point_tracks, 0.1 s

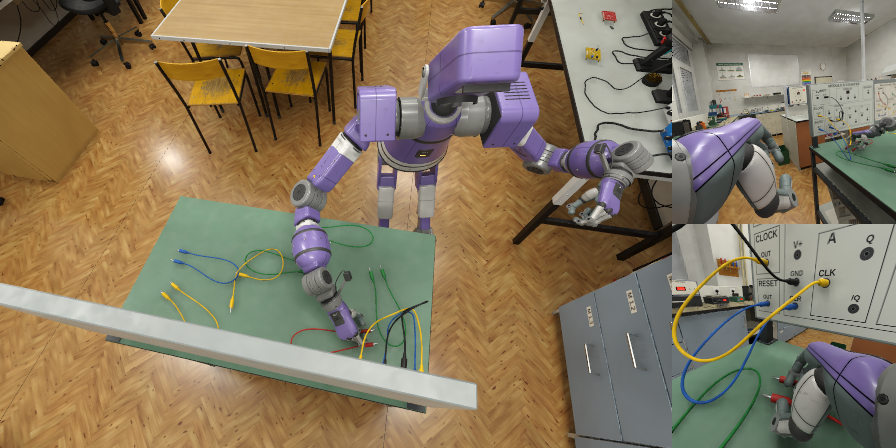R 88 325 965, 60 43 67, 11 78 -61, 10, tips 18 29 106, 18 65 108, 7 43 74, -10 40 66. L 648 -14 877, -58 58 57, 21 -57 79, 10, tips 18 -29 106, 17 -65 108, 6 -43 74, -10 -40 66. Base. Camera 1018, -4 -49 -87
0: (340.7, 320.6, 0.885)
1: (363.2, 324.7, 0.974)
2: (364.9, 334.4, 0.956)
3: (0.018, 0.029, 0.106)
4: (0.018, 0.065, 0.108)
5: (0.007, 0.043, 0.074)
6: (-0.010, 0.040, 0.066)
10: (616.5, 190.1, 0.808)
11: (567.3, 214.8, 0.888)
12: (571.3, 220.8, 0.865)
13: (0.018, -0.029, 0.106)
14: (0.017, -0.065, 0.108)
15: (0.006, -0.043, 0.074)
16: (-0.010, -0.040, 0.066)
base: (0.000, 0.000, 0.000)

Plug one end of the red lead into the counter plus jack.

0: (340.8, 321.7, 0.892)
1: (363.1, 325.9, 0.982)
2: (364.7, 335.5, 0.963)
3: (0.017, 0.030, 0.106)
4: (0.018, 0.063, 0.108)
10: (616.5, 190.0, 0.808)
11: (567.2, 214.8, 0.888)
12: (571.3, 220.7, 0.865)
13: (0.018, -0.029, 0.107)
16: (-0.010, -0.040, 0.065)
